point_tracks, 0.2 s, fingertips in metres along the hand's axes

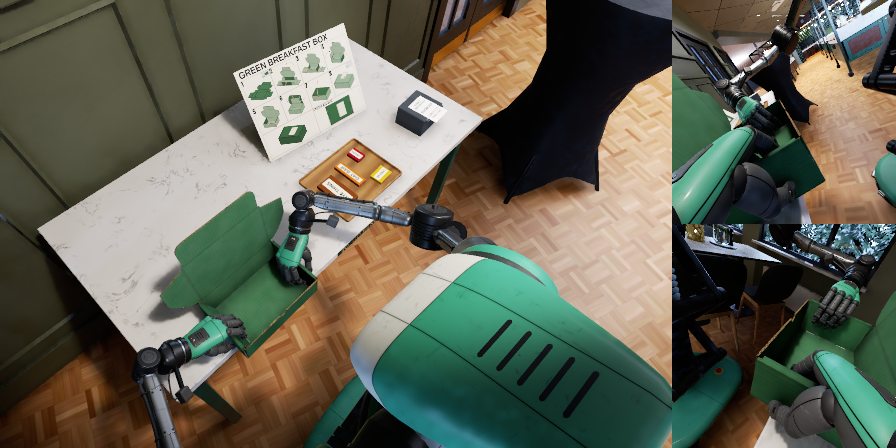R -87 148 1159, 22 72 65, -57 64 -52, 4, tips 21 38 123, 20 58 124, 4 57 124, -12 56 120, -28 57 109. L -248 291 1042, 35 35 87, -66 75 -4, 18, tips 14 -35 122, 21 -68 125, 4 -68 125, -13 -68 121, -27 -67 109. Base. Camera 1864, 3 -53 -85
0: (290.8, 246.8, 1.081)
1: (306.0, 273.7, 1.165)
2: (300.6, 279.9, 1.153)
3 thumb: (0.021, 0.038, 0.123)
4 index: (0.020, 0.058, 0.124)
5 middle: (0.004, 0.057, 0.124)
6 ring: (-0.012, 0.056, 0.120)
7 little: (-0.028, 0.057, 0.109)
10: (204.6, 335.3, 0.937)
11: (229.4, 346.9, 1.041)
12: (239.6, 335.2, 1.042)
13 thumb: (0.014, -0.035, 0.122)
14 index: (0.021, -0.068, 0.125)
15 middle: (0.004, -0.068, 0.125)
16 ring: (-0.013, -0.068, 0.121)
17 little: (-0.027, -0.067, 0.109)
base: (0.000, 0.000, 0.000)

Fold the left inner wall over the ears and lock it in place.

0: (291.0, 249.2, 1.093)
1: (306.8, 276.5, 1.175)
2: (302.4, 281.6, 1.165)
3 thumb: (0.017, 0.051, 0.118)
4 index: (0.020, 0.052, 0.122)
5 middle: (0.004, 0.057, 0.123)
6 ring: (-0.013, 0.057, 0.121)
7 little: (-0.028, 0.058, 0.109)
10: (200.9, 334.1, 0.941)
11: (230.3, 344.7, 1.042)
12: (236.2, 337.5, 1.043)
13 thumb: (0.017, -0.051, 0.116)
14 index: (0.020, -0.050, 0.119)
15 middle: (0.004, -0.060, 0.122)
16 ring: (-0.012, -0.065, 0.121)
17 little: (-0.027, -0.064, 0.109)
